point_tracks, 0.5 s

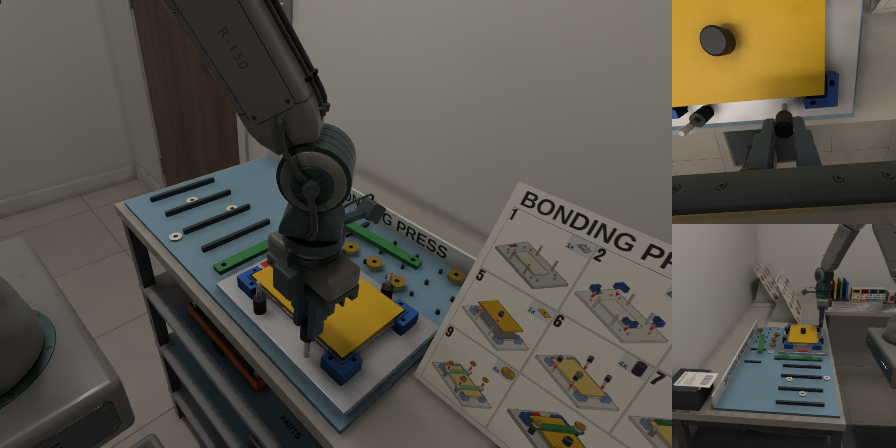R -36 126 528, -8 81 58, 69 47 -55, 18. Base. Camera 1323, 7 -81 -58
0: (311.8, 248.5, 0.458)
1: (297.9, 311.8, 0.538)
2: (316.9, 329.2, 0.517)
base: (0.000, 0.000, 0.000)

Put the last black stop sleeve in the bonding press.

0: (310.6, 275.1, 0.481)
1: (301.6, 336.0, 0.556)
2: (311.3, 345.3, 0.545)
